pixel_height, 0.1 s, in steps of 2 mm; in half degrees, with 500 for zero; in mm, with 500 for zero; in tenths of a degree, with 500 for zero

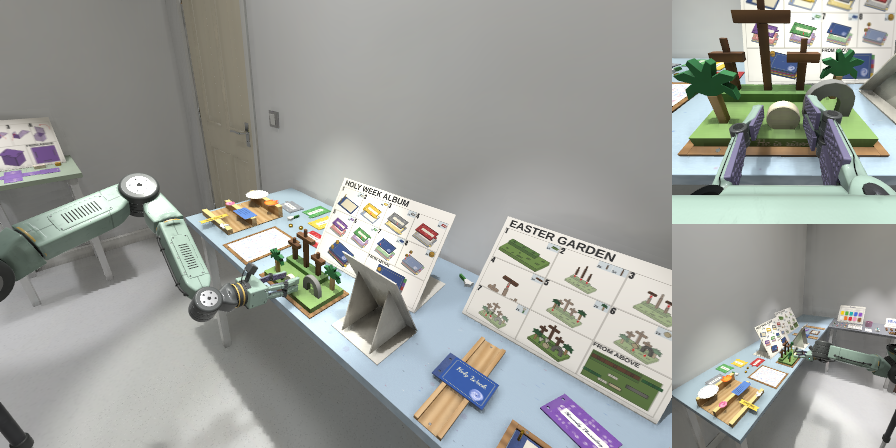R -133 591 766, 72 19 67, 68 0 -73, 51. Base. Camera 1439, 1 46 89, 100 -2 0

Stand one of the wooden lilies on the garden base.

R283279426
